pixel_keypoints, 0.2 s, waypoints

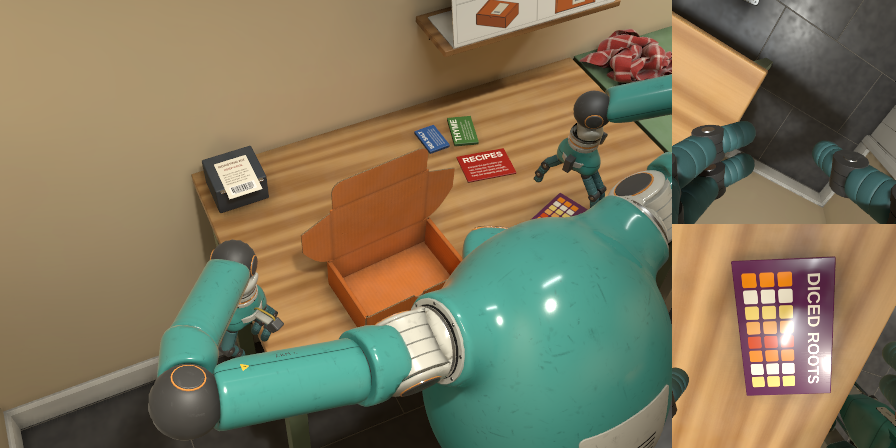R 486 -64 1671, 1 64 77, 71 53 -45, 124, tips 0 -71 145, 12 70 146, -12 70 146. L -154 211 1426, 3 64 76, -62 61 -49, 36, tips 0 27 146, 12 -26 147, -12 -27 147. Base. Camera 1364, -2 -64 -77

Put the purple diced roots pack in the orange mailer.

R741393500701428499757479501t500500500i500500500m500500500 L406617500404689501423660499t500500500i500500500m500500500 B500500500
